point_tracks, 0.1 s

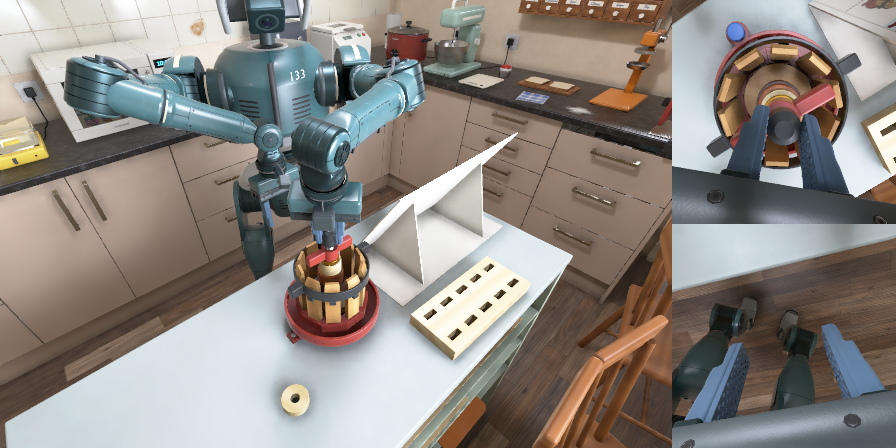R -135 -21 856, 7 82 57, -76 42 -50, 59. L -12 21 614, 4 59 80, 100 4 -8, 25. Base. Camera 617, -2 -78 -63
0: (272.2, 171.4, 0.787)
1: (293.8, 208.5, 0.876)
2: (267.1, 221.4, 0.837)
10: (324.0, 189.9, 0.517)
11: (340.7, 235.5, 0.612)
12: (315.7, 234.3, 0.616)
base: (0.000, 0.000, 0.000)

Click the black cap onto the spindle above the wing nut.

0: (272.2, 171.4, 0.788)
1: (293.8, 208.5, 0.876)
2: (267.1, 221.4, 0.837)
10: (324.3, 194.0, 0.521)
11: (343.9, 238.8, 0.616)
12: (312.9, 237.3, 0.620)
base: (0.000, 0.000, 0.001)
